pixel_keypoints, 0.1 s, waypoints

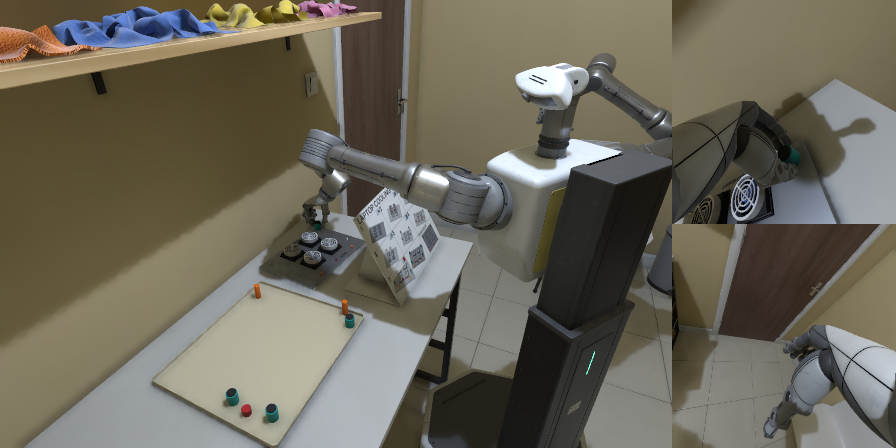R 804 -368 1504, 5 87 49, -46 -42 79, 104, tips 9 -10 133, 25 112 135, 7 113 135, -11 113 131. L -71 -4 1590, 6 87 50, 87 20 -46, 29, tips 15 -28 134, 25 -73 135, 7 -74 135, -11 -47 60. Base. Camera 819, -5 -87 -49

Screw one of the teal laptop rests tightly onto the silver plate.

R723300500 L479455500489495509474497492t500500500i500498500m500500500r500501507 B500500500
